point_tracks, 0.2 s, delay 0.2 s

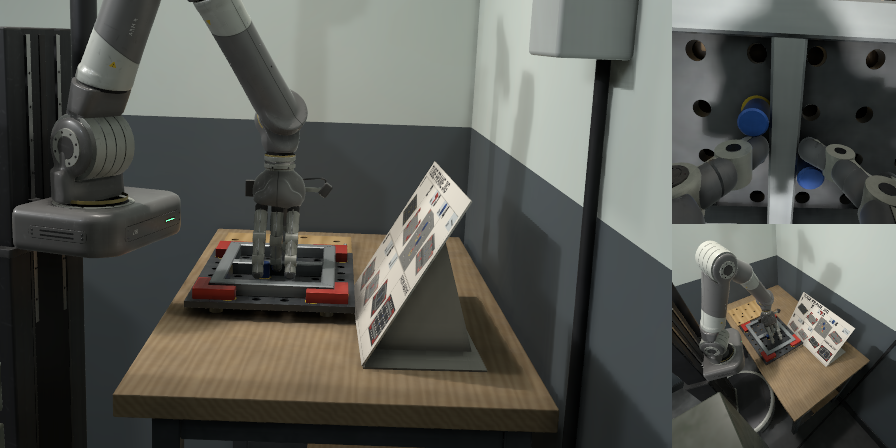R -114 66 1768, -3 98 19, -1 19 -98, 24, tips 0 -25 175, 30 102 174, 0 22 178, -30 95 176. Base. Camera 483, 4 -98 -21
0: (278.1, 196.2, 1.745)
1: (277.5, 254.2, 1.789)
2: (275.9, 259.3, 1.746)
3: (0.000, -0.025, 0.175)
4: (0.030, 0.102, 0.174)
5: (0.000, 0.022, 0.178)
6: (-0.030, 0.095, 0.176)
base: (0.000, 0.000, 0.000)

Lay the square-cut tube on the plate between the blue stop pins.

0: (278.2, 164.8, 1.731)
1: (278.3, 222.3, 1.794)
2: (275.2, 230.3, 1.714)
3: (0.000, -0.047, 0.176)
4: (0.030, 0.120, 0.161)
5: (0.000, 0.044, 0.178)
6: (-0.030, 0.116, 0.164)
